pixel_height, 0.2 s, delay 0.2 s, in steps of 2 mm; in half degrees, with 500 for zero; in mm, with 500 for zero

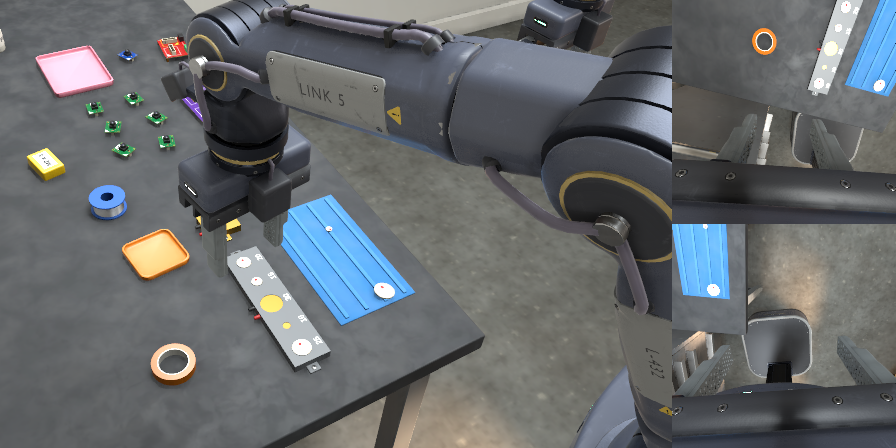R 293 471 744, 0 100 0, 74 0 67, 110. L -46 507 484, -1 100 2, 75 -1 66, 56. Camera 1544, 6 70 72, 100 -8 0

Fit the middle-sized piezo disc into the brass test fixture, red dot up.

R543088537500500500500 L241237486507503503482
